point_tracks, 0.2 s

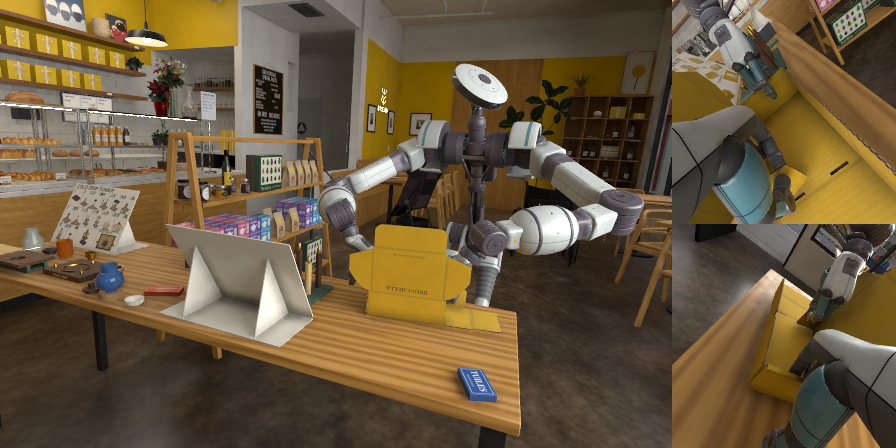R 97 201 1331, -14 97 22, 88 22 -43, 47, tips 22 12 153, 21 104 155, 9 54 93. L 317 246 1221, -7 99 11, 95 10 -28, 0, tips 25 -46 134, 28 -69 135, 9 -55 79. Base. Camera 530, 4 -98 -21
0: (369.3, 248.9, 1.305)
1: (354.8, 280.2, 1.346)
2: (372.9, 285.8, 1.317)
3: (0.022, 0.012, 0.153)
4: (0.021, 0.104, 0.155)
5: (0.009, 0.054, 0.093)
10: (442.1, 264.7, 1.208)
11: (441.6, 303.5, 1.218)
12: (434.9, 302.5, 1.224)
13: (0.025, -0.046, 0.134)
14: (0.028, -0.069, 0.135)
15: (0.009, -0.055, 0.079)
base: (0.000, 0.000, 0.000)

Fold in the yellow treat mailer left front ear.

0: (369.5, 256.6, 1.305)
1: (353.9, 286.0, 1.352)
2: (371.8, 292.9, 1.324)
3: (0.021, 0.011, 0.153)
4: (0.021, 0.103, 0.155)
5: (0.009, 0.057, 0.097)
10: (436.8, 264.3, 1.213)
11: (436.2, 303.4, 1.217)
12: (429.5, 302.4, 1.222)
13: (0.025, -0.046, 0.133)
14: (0.028, -0.068, 0.134)
15: (0.009, -0.055, 0.080)
